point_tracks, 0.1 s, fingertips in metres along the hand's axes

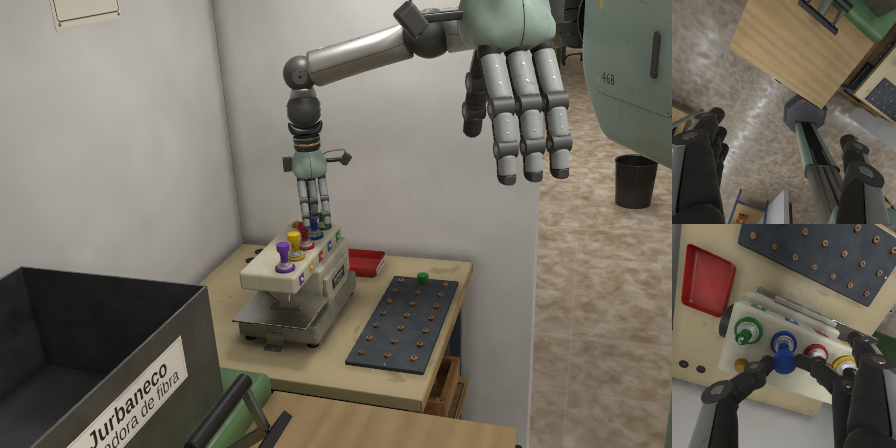R -52 -31 1593, 7 93 36, 14 34 -93, 20, tips 0 -19 144, 23 77 145, 0 18 146, -23 77 145. L 151 -77 642, 7 92 37, -16 -36 92, 126, tips 0 76 145, 23 -74 147, 0 -74 147, -23 -74 147. Base. Camera 803, -7 -92 -37
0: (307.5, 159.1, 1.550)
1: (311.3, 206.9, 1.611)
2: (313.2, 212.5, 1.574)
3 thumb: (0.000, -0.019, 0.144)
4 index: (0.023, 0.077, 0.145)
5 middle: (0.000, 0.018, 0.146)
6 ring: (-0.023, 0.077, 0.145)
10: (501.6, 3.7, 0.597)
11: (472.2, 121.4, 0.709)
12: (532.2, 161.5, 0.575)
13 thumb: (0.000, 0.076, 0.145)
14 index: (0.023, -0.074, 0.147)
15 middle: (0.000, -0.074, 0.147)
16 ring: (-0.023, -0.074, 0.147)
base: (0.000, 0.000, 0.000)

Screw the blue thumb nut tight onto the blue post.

0: (308.1, 159.7, 1.550)
1: (314.1, 208.5, 1.603)
2: (310.6, 212.2, 1.582)
3 thumb: (0.000, -0.005, 0.139)
4 index: (0.023, 0.077, 0.146)
5 middle: (0.000, -0.003, 0.137)
10: (501.9, 3.6, 0.597)
11: (472.3, 121.4, 0.709)
12: (532.3, 161.5, 0.575)
